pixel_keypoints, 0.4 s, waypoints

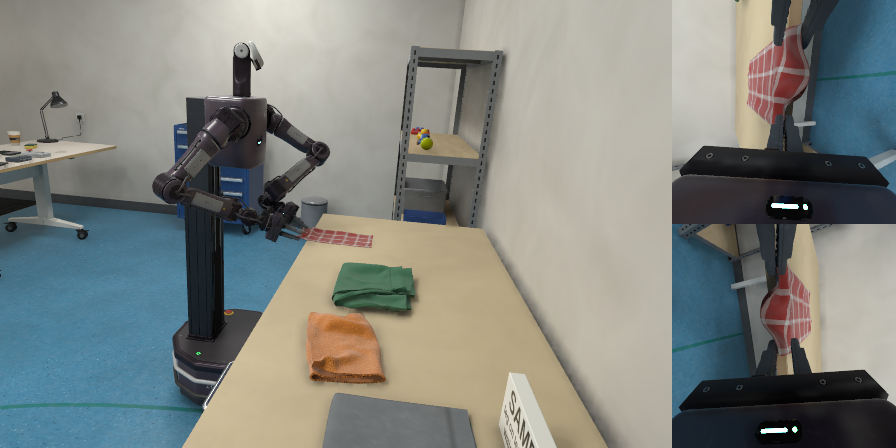R -154 45 1873, 91 35 22, 41 -86 -32, 19. L -134 16 1978, 79 58 -20, -50 80 32, 2. Base. Camera 1417, 6 -95 -29

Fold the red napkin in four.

R434499500459518500462513503 L447480500468505499468503501 B500500500
